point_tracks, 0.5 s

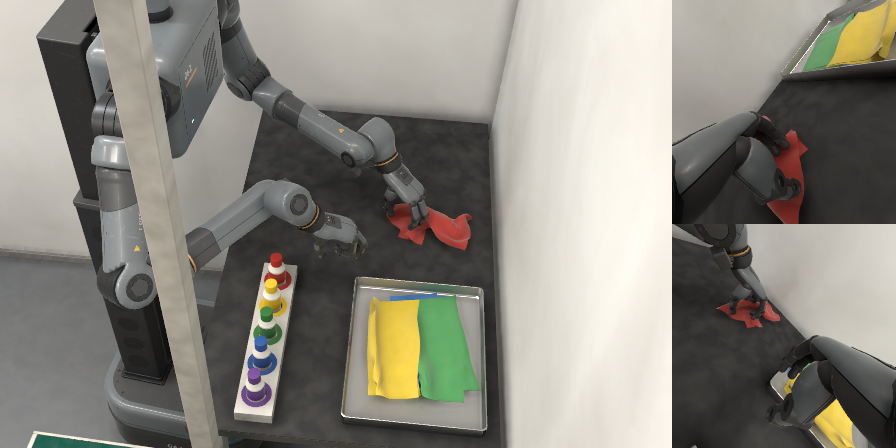R 3 61 1805, -2 67 74, 99 -11 12, 50, tips 17 14 124, 27 80 125, 6 80 125, -13 40 66. L 161 -16 2005, -3 68 73, -82 -43 37, 45, tips 17 -16 124, 26 -77 124, 6 -77 125, -13 -40 67. Base. Camera 1492, 2 -68 -74
0: (337.5, 213.6, 1.717)
1: (320.7, 252.8, 1.801)
2: (352.2, 249.2, 1.810)
3: (0.017, 0.014, 0.124)
4: (0.027, 0.080, 0.125)
5: (0.006, 0.080, 0.125)
6: (-0.013, 0.040, 0.066)
10: (405.7, 181.2, 1.917)
11: (390.0, 210.9, 2.017)
12: (412.7, 222.4, 1.993)
13: (0.017, -0.016, 0.124)
14: (0.026, -0.077, 0.124)
15: (0.006, -0.077, 0.125)
16: (-0.013, -0.040, 0.067)
base: (0.000, 0.000, 0.000)

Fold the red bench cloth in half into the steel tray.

0: (337.6, 213.6, 1.717)
1: (320.8, 252.8, 1.801)
2: (352.3, 249.2, 1.810)
4: (0.027, 0.080, 0.124)
5: (0.006, 0.079, 0.125)
6: (-0.013, 0.040, 0.067)
10: (405.7, 183.6, 1.922)
11: (390.1, 213.1, 2.022)
12: (412.8, 224.6, 1.997)
14: (0.027, -0.077, 0.124)
15: (0.006, -0.077, 0.124)
